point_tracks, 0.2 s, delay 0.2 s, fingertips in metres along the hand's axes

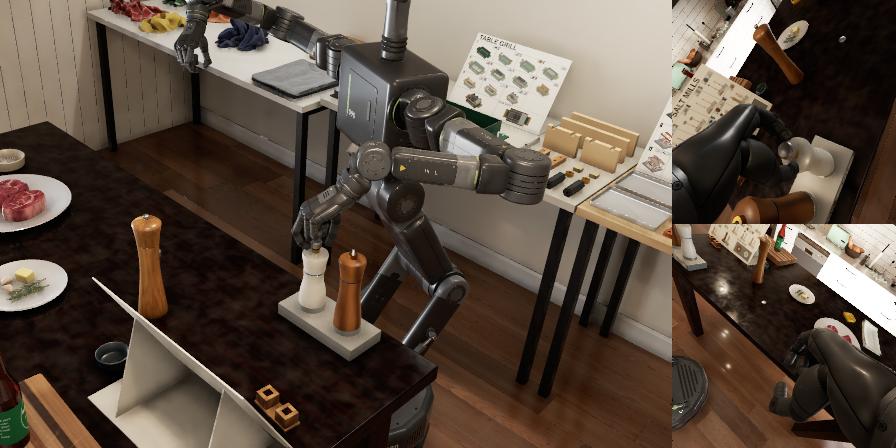R -381 -430 2104, 17 89 42, -41 45 -79, 15, tips 17 26 107, 18 68 107, 6 44 74, -10 40 66, -21 39 60. L -40 36 1576, -6 85 52, 98 -5 19, 31, tips 15 -24 124, 24 -70 125, 7 -70 125, -10 -40 66, -21 -39 59. Base. Camera 1056, 7 -85 -52
0: (189.5, 28.5, 2.053)
1: (203.5, 69.3, 2.118)
2: (196.6, 72.8, 2.090)
3 thumb: (0.017, 0.026, 0.107)
4 index: (0.018, 0.068, 0.107)
5 middle: (0.006, 0.044, 0.074)
6 ring: (-0.010, 0.040, 0.066)
7 little: (-0.021, 0.039, 0.060)
10: (318.9, 190.6, 1.513)
11: (328.2, 239.4, 1.581)
12: (304.3, 240.7, 1.571)
13 thumb: (0.015, -0.024, 0.124)
14 index: (0.024, -0.070, 0.125)
15 middle: (0.007, -0.070, 0.125)
16 ring: (-0.010, -0.040, 0.066)
17 little: (-0.021, -0.039, 0.059)
base: (0.000, 0.000, 0.000)

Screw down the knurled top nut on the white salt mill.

0: (189.4, 28.5, 2.054)
1: (203.4, 69.3, 2.118)
2: (196.4, 72.9, 2.090)
7 little: (-0.021, 0.039, 0.059)
10: (318.8, 190.1, 1.513)
11: (324.8, 235.9, 1.591)
12: (306.6, 243.9, 1.559)
13 thumb: (0.015, -0.023, 0.124)
